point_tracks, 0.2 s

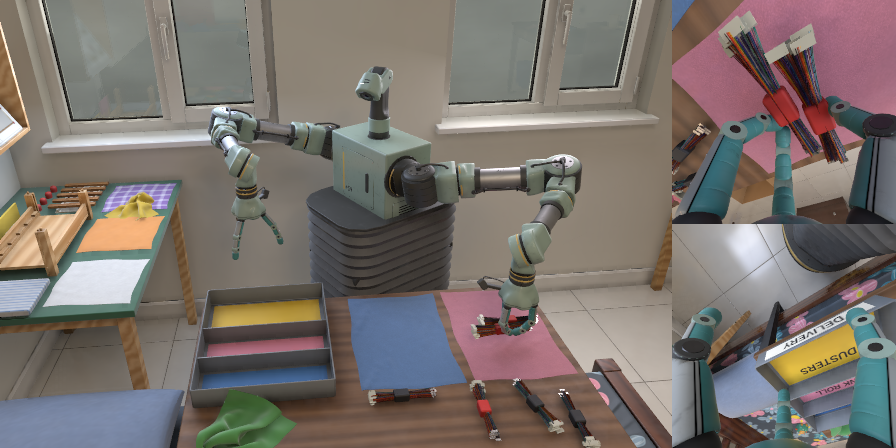R -244 51 1645, 2 88 47, 57 38 -73, 142, tips 0 -82 147, 71 41 147, -71 41 147. L 449 268 1439, 1 89 46, -10 -46 88, 32, tips 0 56 146, 9 -4 144, -5 -4 145. Base. Camera 973, -2 -88 -47
0: (247.0, 203.4, 1.588)
1: (238.4, 229.9, 1.704)
2: (264.0, 252.3, 1.585)
3: (0.000, -0.082, 0.147)
4: (0.071, 0.041, 0.147)
5: (-0.071, 0.041, 0.147)
10: (518.6, 289.4, 1.384)
11: (508.3, 322.4, 1.463)
12: (516.0, 335.3, 1.416)
13: (0.000, 0.056, 0.146)
14: (0.009, -0.004, 0.144)
15: (-0.005, -0.004, 0.145)
base: (0.000, 0.000, 0.000)

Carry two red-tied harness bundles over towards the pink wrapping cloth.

0: (247.0, 203.5, 1.588)
1: (238.4, 230.0, 1.704)
2: (264.0, 252.4, 1.585)
10: (520.7, 290.7, 1.400)
11: (511.6, 325.0, 1.472)
12: (517.0, 334.2, 1.439)
13: (0.000, 0.035, 0.144)
14: (0.005, 0.006, 0.139)
15: (-0.001, 0.011, 0.138)
